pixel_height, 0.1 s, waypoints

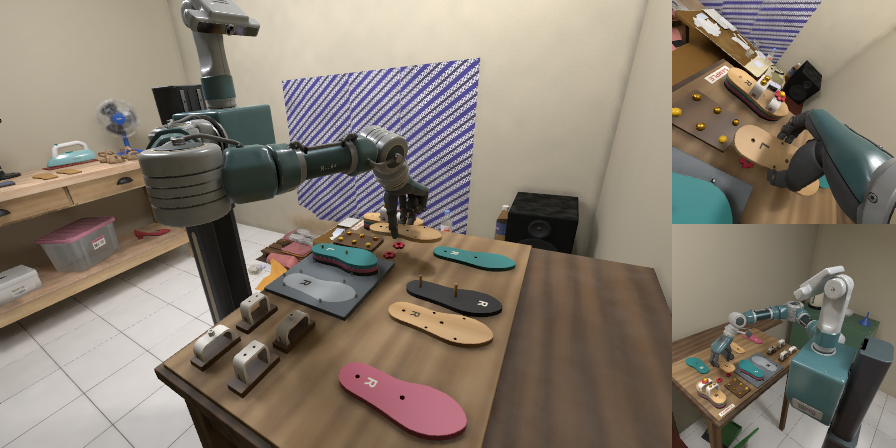R 124 303 670, 4 100 0, 56 -2 83, 48, tips 15 11 124, 24 72 126, 6 75 125, -10 42 56, -22 41 51. Base. Camera 390, -3 39 92, 100 9 0

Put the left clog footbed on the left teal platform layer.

R373227092501500503486t501519498i499491498m500491498r500500500l500500500 B500500500
